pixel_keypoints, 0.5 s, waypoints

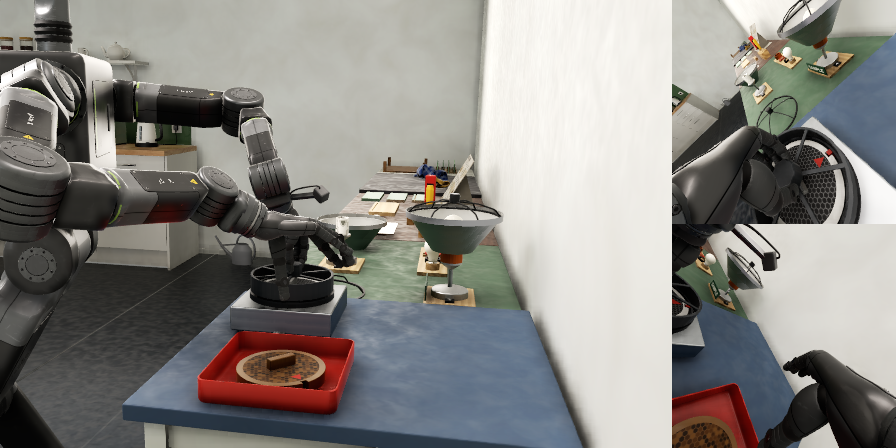R -37 86 1063, 40 90 19, 81 -44 39, 96, tips 15 -12 123, 21 101 126, 4 106 126, -12 107 122, -28 104 102. L -89 86 1367, -2 98 19, -29 17 -94, 33, tips 15 -23 124, 22 -69 125, 4 -72 125, -13 -66 121, -28 -68 109. Base. Camera 461, 2 -98 -19

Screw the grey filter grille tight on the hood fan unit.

R447479500t500500500i500504498m500500500r500500500l501500500 L457476498448560512465558485t503470490i498518494m500510497r500500500l500500500 B500500500
